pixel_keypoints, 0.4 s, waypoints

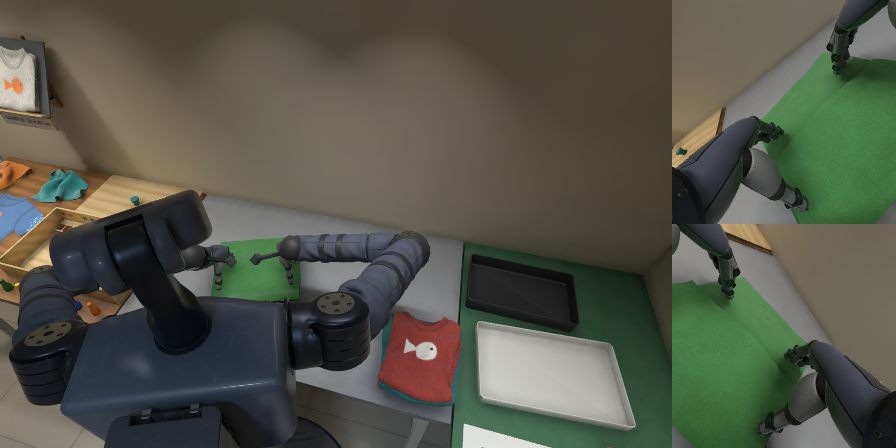R -155 137 1236, 2 71 71, -30 -67 68, 96, tips 18 -10 123, 21 104 125, 4 104 125, -12 105 122, -28 103 103. L -351 152 1228, 1 71 71, -14 70 -70, 96, tips 16 9 124, 21 -104 125, 4 -104 126, -12 -105 122, -28 -103 103. Base. Camera 1020, -2 -69 -72

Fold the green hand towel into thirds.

R446520499454577501447541496t497504501i500496501m500498500r500496500l501497502 L380527499383586500394547496t499495501i500502501m500501500r500504500l500502501 B500500500
